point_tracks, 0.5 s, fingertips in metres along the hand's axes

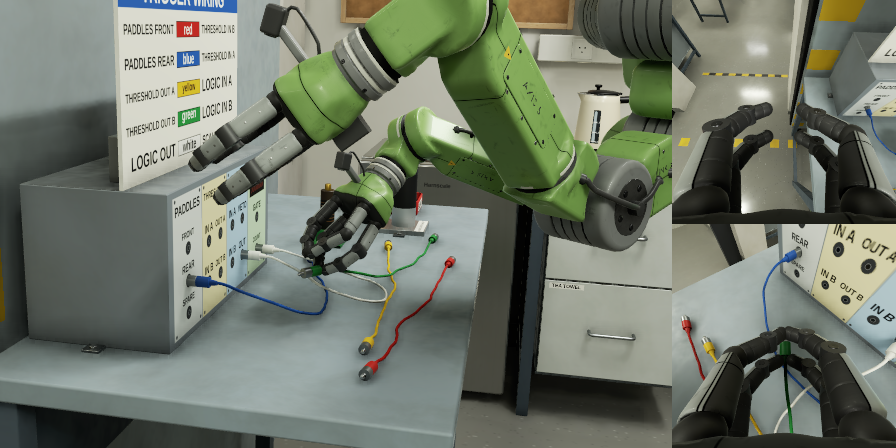R -24 49 1215, -60 73 -33, -64 -19 74, 0, tips 18 -2 146, 18 6 147, -18 10 147, -18 -8 146. L -103 -48 765, -79 54 30, 21 -23 95, 26, tips 18 21 147, 18 -21 146, -18 -21 146, -18 21 147. Base. Camera 1300, 3 -97 -23
0: (366.7, 196.9, 1.254)
1: (322.8, 258.1, 1.208)
2: (314.2, 255.0, 1.223)
3 thumb: (0.018, -0.002, 0.146)
4 index: (0.018, 0.006, 0.147)
5 middle: (-0.018, 0.010, 0.147)
6 ring: (-0.018, -0.008, 0.146)
10: (324.7, 94.0, 0.729)
11: (230.5, 166.6, 0.787)
12: (213.6, 175.0, 0.743)
13 thumb: (0.018, 0.021, 0.147)
14 index: (0.018, -0.021, 0.146)
15 middle: (-0.018, -0.021, 0.146)
16 ring: (-0.018, 0.021, 0.147)
base: (0.000, 0.000, 0.000)

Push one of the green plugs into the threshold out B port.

0: (351.4, 194.4, 1.225)
1: (292.5, 251.2, 1.207)
2: (288.8, 247.4, 1.225)
3 thumb: (0.018, 0.032, 0.119)
4 index: (0.018, -0.044, 0.102)
5 middle: (-0.018, -0.038, 0.106)
6 ring: (-0.018, 0.038, 0.107)
10: (324.8, 94.1, 0.729)
11: (230.6, 166.7, 0.787)
12: (213.7, 175.1, 0.743)
13 thumb: (0.018, 0.020, 0.147)
14 index: (0.018, -0.020, 0.146)
15 middle: (-0.018, -0.020, 0.146)
16 ring: (-0.018, 0.021, 0.146)
